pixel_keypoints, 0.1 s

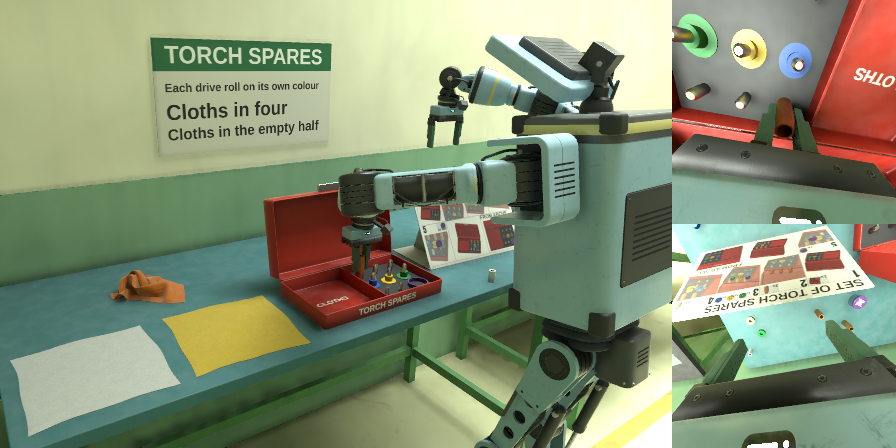R 355 -269 1765, -5 94 33, -82 16 -56, 110. L 69 120 1539, -5 95 32, -82 15 -56, 22. Base. Camera 665, 4 -95 -32

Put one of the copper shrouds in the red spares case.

R610322500 L526503500518563502528560498 B500500500
